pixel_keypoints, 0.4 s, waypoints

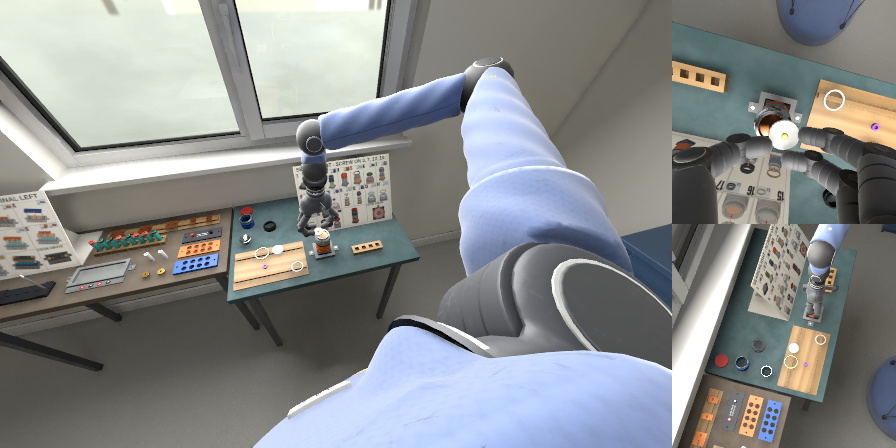R -71 21 851, -3 70 71, -91 29 -31, 19, tips 0 -25 159, 15 25 161, -15 8 159. Head -35 46. Camera 762, 0 -69 -72

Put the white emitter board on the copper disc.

R483473514487507510482509516t500503499i500495498m500500500 E501500
